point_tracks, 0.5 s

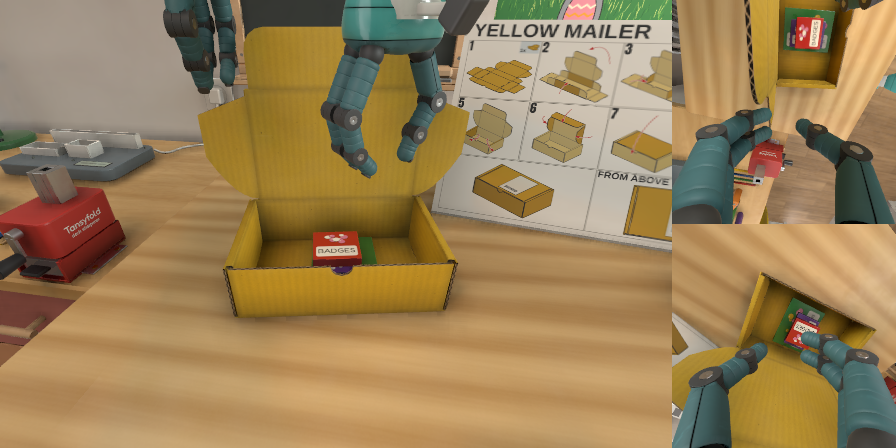R 48 -70 321, 0 85 53, -87 27 -42, 36, tips 0 -27 145, 12 26 146, -12 26 146. L -127 -153 330, 0 86 52, 4 52 -85, 26, tips 0 22 145, 12 -21 146, -12 -21 146. Base. Head 0 32. Camera 267, 0 -85 -53
0: (396.2, 2.8, 0.256)
1: (406.2, 146.0, 0.332)
2: (359.8, 156.0, 0.309)
3: (0.000, -0.027, 0.145)
4: (0.012, 0.026, 0.146)
5: (-0.012, 0.026, 0.146)
10: (179.4, -90.5, 0.268)
11: (201.3, 73.9, 0.310)
12: (214.6, 68.3, 0.349)
13: (0.000, 0.022, 0.145)
14: (0.012, -0.021, 0.146)
15: (-0.012, -0.021, 0.146)
base: (0.000, 0.000, 0.000)
head: (0.001, 0.559)

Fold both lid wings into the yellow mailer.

0: (515.4, -76.6, 0.230)
1: (477.6, 97.6, 0.311)
2: (476.7, 107.7, 0.275)
3: (0.000, -0.019, 0.145)
4: (0.012, 0.020, 0.146)
5: (-0.012, 0.021, 0.146)
10: (189.7, -84.4, 0.283)
11: (209.7, 71.4, 0.327)
12: (221.5, 65.9, 0.366)
14: (0.012, -0.022, 0.146)
15: (-0.012, -0.020, 0.146)
